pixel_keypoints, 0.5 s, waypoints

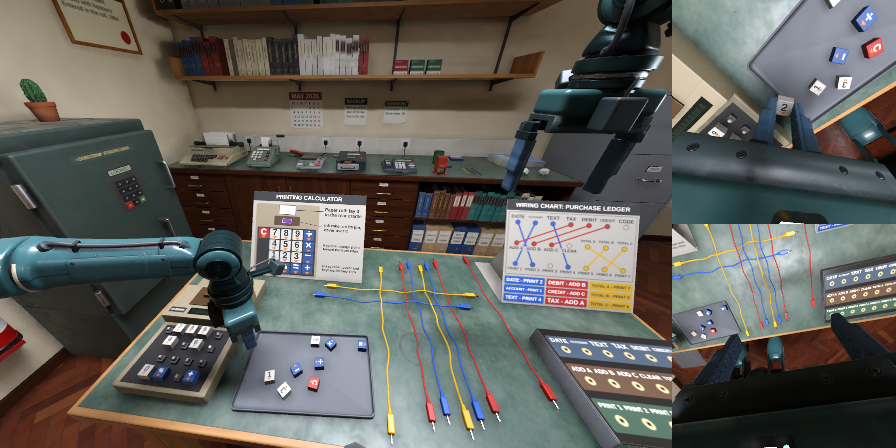R 325 -61 337, 0 86 51, 100 4 -6, 110. L -174 226 450, 1 86 51, 51 44 -74, 19. Base. Camera 1314, 0 -86 -51

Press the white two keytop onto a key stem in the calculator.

R761298499 L319615465351681492338673446 B500500500
